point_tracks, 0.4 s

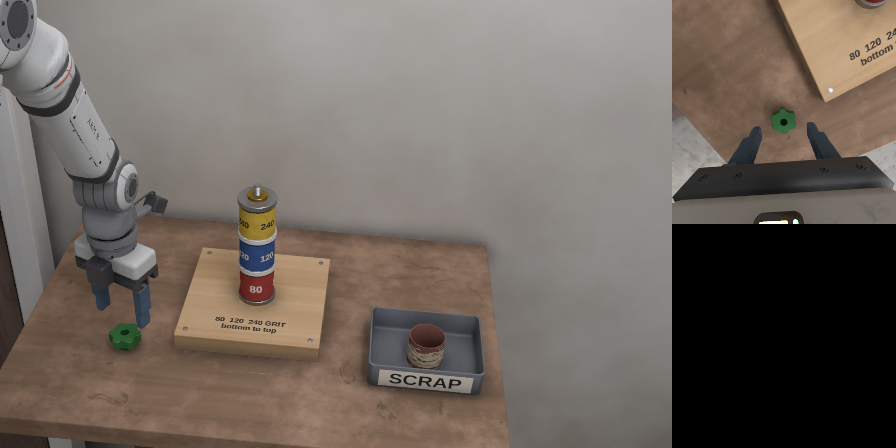R -315 126 1248, -5 81 59, 88 31 -36, 64. Camera 1695, 6 -81 -58
0: (113.1, 244.1, 1.177)
1: (99.7, 298.5, 1.263)
2: (144.6, 318.6, 1.232)

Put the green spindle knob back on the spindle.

0: (112.7, 244.4, 1.177)
1: (98.3, 298.9, 1.262)
2: (143.4, 319.1, 1.232)
